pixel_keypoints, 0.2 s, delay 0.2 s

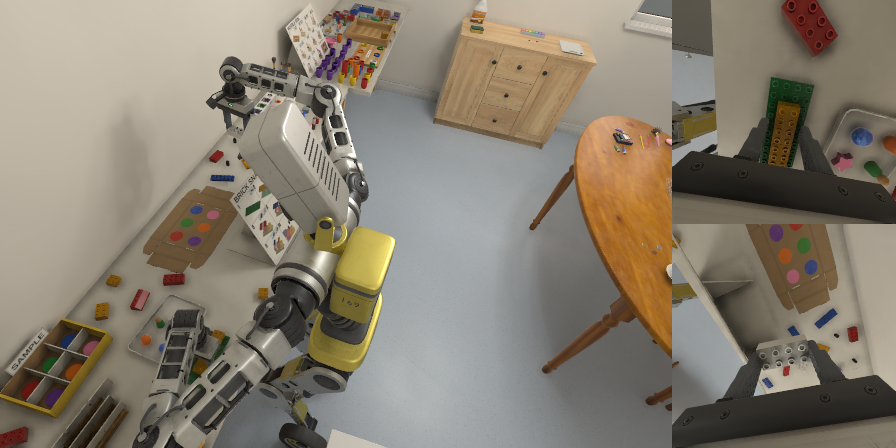R -328 -314 1281, -10 67 74, -88 -40 24, 62. L -369 371 1054, -10 67 74, -94 -31 15, 42. Base. Camera 1892, 10 -67 -74

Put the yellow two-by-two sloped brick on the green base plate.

R398310500411364501393354499 L354696440355709456370739435 B500500500
